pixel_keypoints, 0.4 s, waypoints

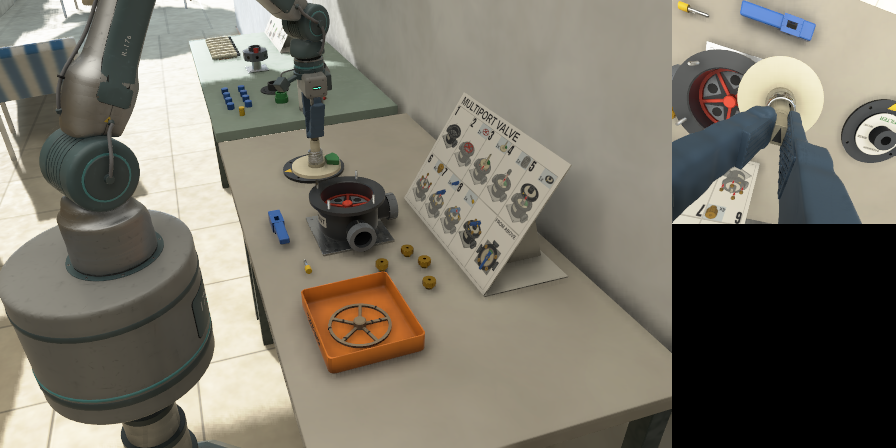R -50 -209 1335, 5 85 53, -28 -50 82, 9. Base. Camera 749, -5 -85 -53

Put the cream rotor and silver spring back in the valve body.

R504308460508388464506383459 B500500500
